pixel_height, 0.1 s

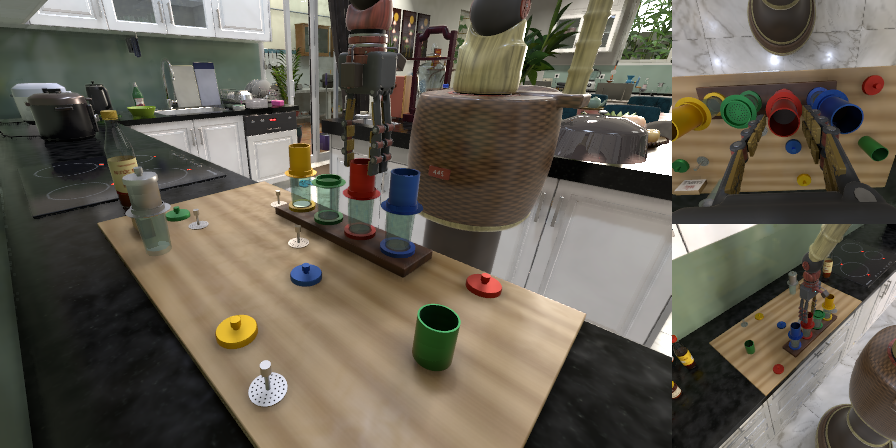R 52 154 606, 0 100 0, 70 0 -72, 60. Camera 341, 0 43 90, 100 -1 0

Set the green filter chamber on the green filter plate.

R363147210500500500506
